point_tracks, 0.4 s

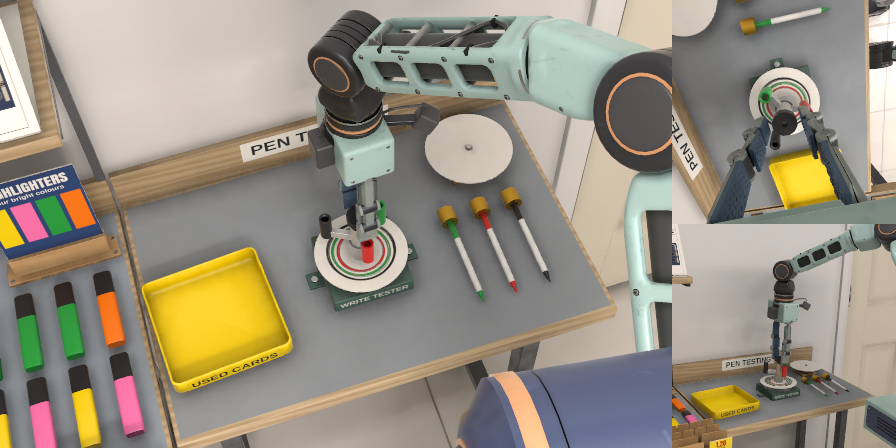R 28 -17 1243, 5 55 83, 35 77 -53, 42. Base. Camera 1159, -6 -56 -83
0: (354.7, 150.1, 1.143)
1: (349.0, 190.7, 1.259)
2: (366.9, 228.5, 1.226)
base: (0.000, 0.000, 0.000)

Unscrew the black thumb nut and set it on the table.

0: (354.4, 150.2, 1.142)
1: (352.2, 197.9, 1.252)
2: (363.2, 221.0, 1.232)
